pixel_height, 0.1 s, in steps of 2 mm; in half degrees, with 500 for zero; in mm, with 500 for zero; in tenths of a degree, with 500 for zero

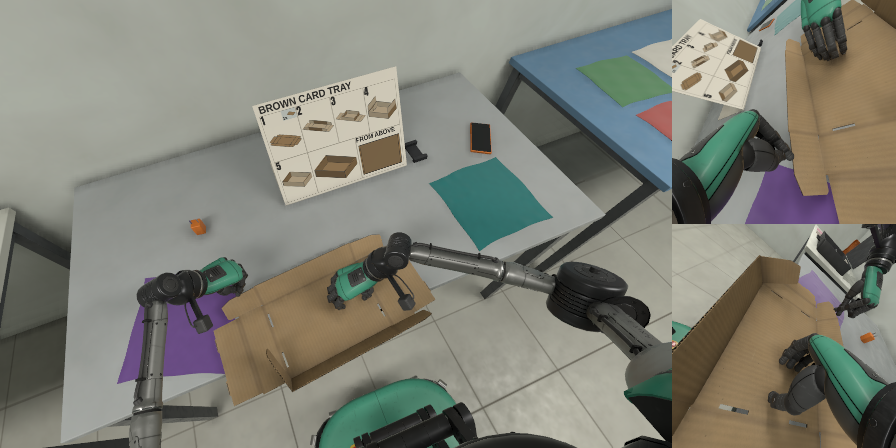R 11 784 242, 1 100 0, -96 1 -28, 46, tips 16 14 124, 22 74 125, 4 76 124, -12 78 122, -28 80 109. L -270 748 260, 0 100 1, -70 1 -72, 0, tips 8 -50 121, 19 -38 120, 6 -44 70, -10 -40 62, -21 -39 55. Base. Camera 1601, -3 86 51, 100 4 0

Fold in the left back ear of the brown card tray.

R352300401500501500498t500503500i499502501m500501500r500500500l500500500 L247299424498500499500t512466478i506526479m500501501r500500502l500500502 B500500500
